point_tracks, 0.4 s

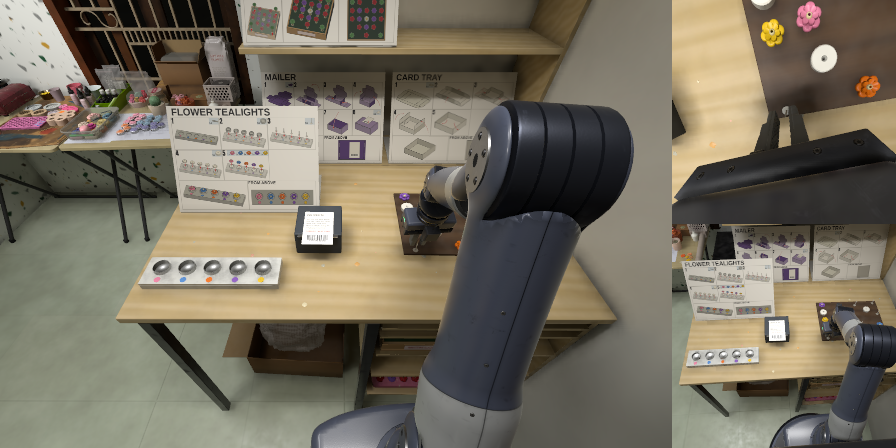R 209 41 781, -1 51 86, 100 -5 4, 17. Base. Head -6 45. Camera 632, 0 -71 -71
0: (429.6, 213.8, 0.678)
1: (409.7, 239.4, 0.780)
2: (423.8, 238.6, 0.781)
base: (0.000, 0.000, 0.000)
head: (-0.104, 0.787)

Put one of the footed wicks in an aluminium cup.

0: (429.0, 215.6, 0.681)
1: (409.3, 241.0, 0.784)
2: (423.3, 240.2, 0.785)
